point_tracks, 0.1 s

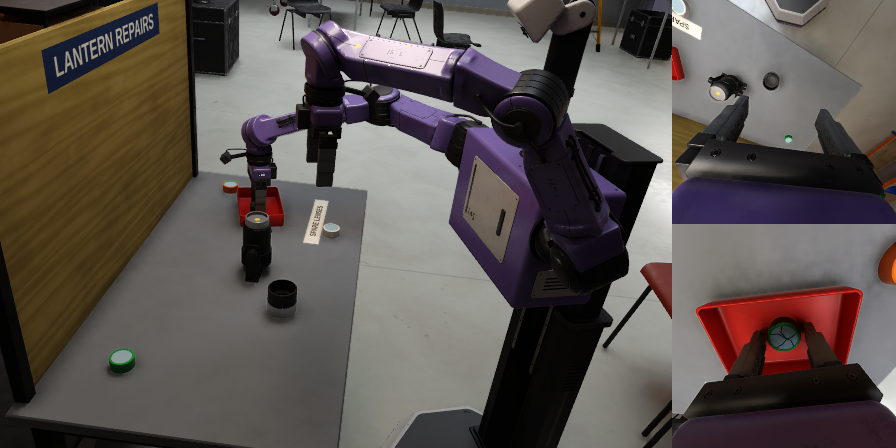R -215 -58 1607, -8 87 49, -27 -49 83, 55. L -31 -103 1056, -8 87 49, 20 49 -84, 94. Base. Camera 782, 8 -87 -49
0: (258.1, 162.1, 1.548)
1: (259.5, 208.5, 1.575)
2: (255.2, 195.9, 1.638)
10: (322.8, 102.2, 0.997)
11: (324.0, 179.9, 1.008)
12: (312.8, 153.9, 1.104)
base: (0.000, 0.000, 0.000)

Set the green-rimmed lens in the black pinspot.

0: (258.0, 149.4, 1.528)
1: (259.8, 196.5, 1.556)
2: (254.7, 184.3, 1.618)
10: (322.9, 102.2, 0.997)
11: (324.1, 179.9, 1.007)
12: (312.8, 153.9, 1.104)
